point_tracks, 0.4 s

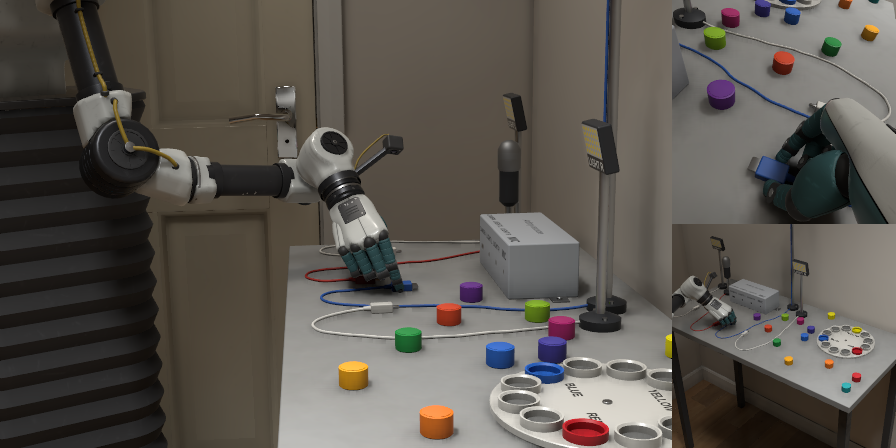R 88 83 1407, 44 88 20, 5 20 -98, 9, tips 16 29 125, 15 62 125, 6 44 74, -10 40 66, -22 39 60. Base. Camera 1202, -3 -98 -20
0: (359.7, 207.3, 1.383)
1: (394.1, 277.1, 1.421)
2: (396.4, 282.2, 1.393)
3: (0.016, 0.029, 0.125)
4: (0.015, 0.062, 0.125)
5: (0.006, 0.044, 0.074)
6: (-0.010, 0.040, 0.066)
7: (-0.022, 0.039, 0.060)
base: (0.000, 0.000, 0.000)

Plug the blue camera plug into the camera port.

0: (361.6, 188.7, 1.382)
1: (396.3, 259.8, 1.416)
2: (397.8, 263.1, 1.396)
3: (0.016, 0.036, 0.123)
4: (0.016, 0.056, 0.123)
5: (0.006, 0.044, 0.069)
6: (-0.010, 0.040, 0.061)
7: (-0.020, 0.039, 0.056)
